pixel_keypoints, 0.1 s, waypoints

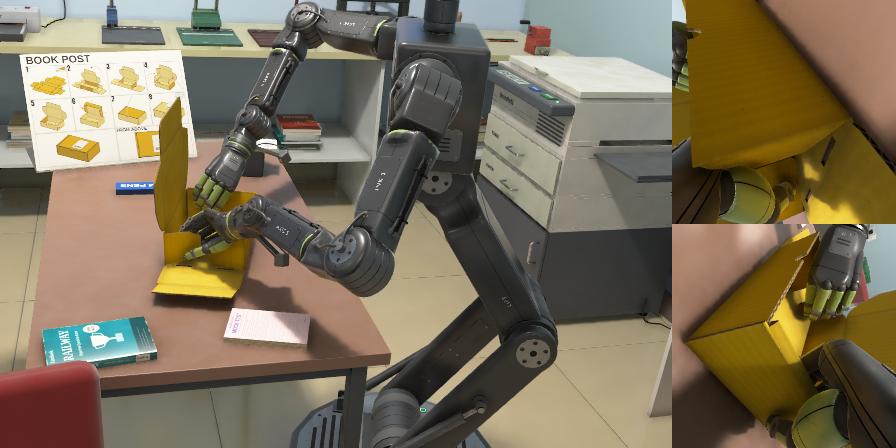R -283 -33 1824, -54 78 32, -1 38 -93, 13, tips 15 34 123, 21 63 125, 4 61 124, -13 61 121, -28 60 109. L -298 63 1634, -84 53 13, 8 35 -93, 0, tips 15 -45 122, 16 -57 125, 5 -55 124, -13 -51 121, -28 -54 109. Base. Camera 762, 8 -91 -40

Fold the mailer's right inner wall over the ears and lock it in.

R401413498375475494374480501t501506498i500497499m501499499r500499500l500500500 L403509503352556501353550501t505472484i503519492m500507496r501502499l500500501 B500500500
